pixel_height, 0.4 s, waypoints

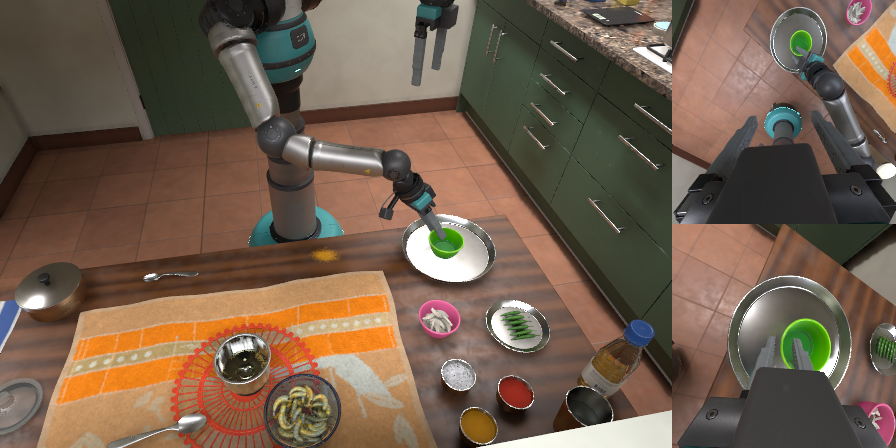R 241 774 785, 52 85 -4, 41 -29 -87, 24. L 186 416 900, 0 100 0, -58 0 -82, 80. Camera 815, -1 69 72, 100 1 0

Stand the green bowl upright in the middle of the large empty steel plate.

R433226056
